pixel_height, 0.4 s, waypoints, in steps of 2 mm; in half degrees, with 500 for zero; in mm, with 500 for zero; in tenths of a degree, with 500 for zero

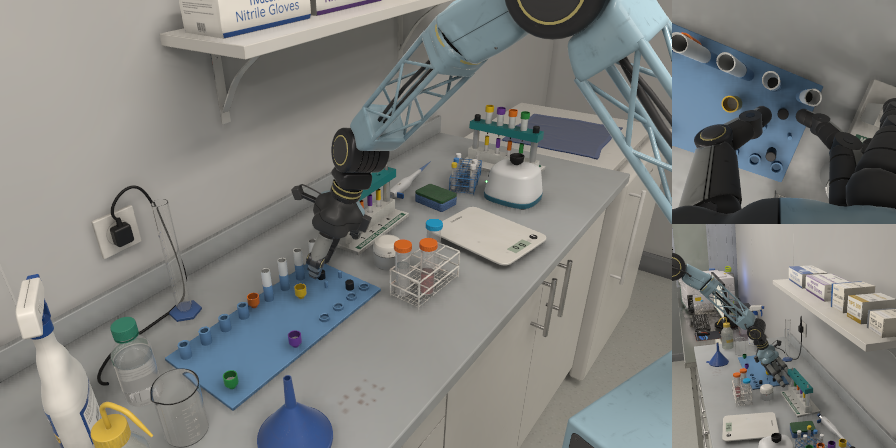R -66 642 969, -32 94 13, 37 0 93, 33, tips 0 -29 176, 30 124 157, 0 27 178, -30 124 157. Base. Camera 1592, -3 50 87, 100 5 0

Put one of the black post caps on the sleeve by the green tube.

R321266468500500500488t500506498i500497503m500490497r500499501 B500500500
